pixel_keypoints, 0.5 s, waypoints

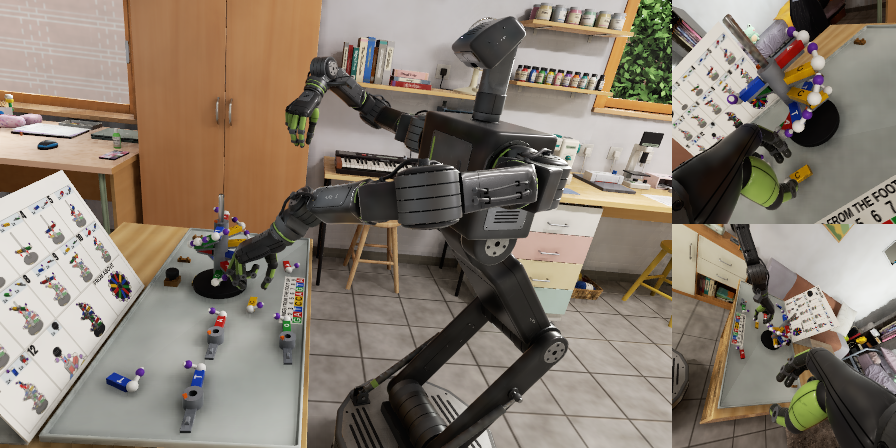R -91 -237 1206, -11 92 37, -46 29 -84, 32, tips 15 23 124, 24 70 126, 6 70 125, -10 40 66, -21 39 60. L -180 129 924, -11 92 38, 99 10 5, 31, tips 15 -24 124, 24 -70 125, 6 -70 125, -10 -40 66, -21 -40 59. Base. Camera 547, 11 -92 -37

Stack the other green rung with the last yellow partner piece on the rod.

R471310500473373503462377497t500500500i500501500r500500500l500500500 L419539517423613516409610517t501484497i499508498m500508498r500500497l500500497 B500500500
